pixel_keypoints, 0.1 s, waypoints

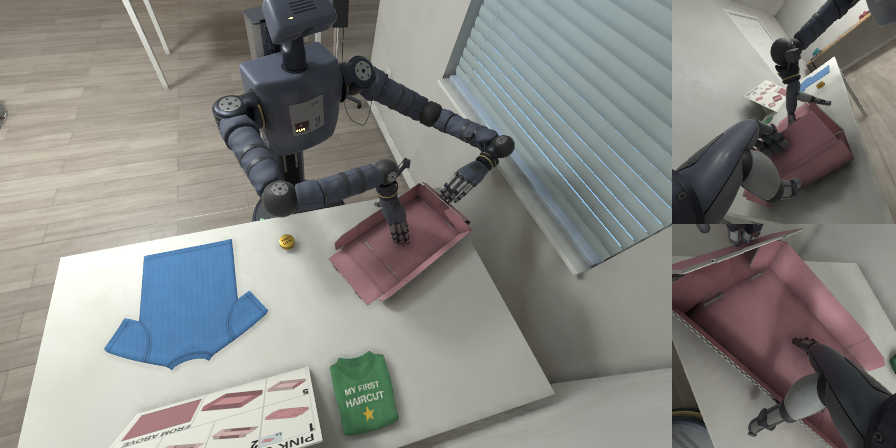R 172 -17 1053, -26 33 91, 67 74 -8, 96, tips 31 -12 123, 25 135 106, 4 152 103, -16 135 107, -37 120 89. L 383 -104 1042, -41 70 58, 67 -20 71, 48, tips 15 -15 124, 21 -78 125, 4 -78 125, -12 -79 122, -28 -81 109. Base. Camera 1677, 5 -53 -85

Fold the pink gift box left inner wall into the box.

R564474504537474502559511506t494500500i502504495m498489511r500499501l500500500 L632413498613454499605458499t500500500i500500501m500500500r500500500l500500500 B500500500
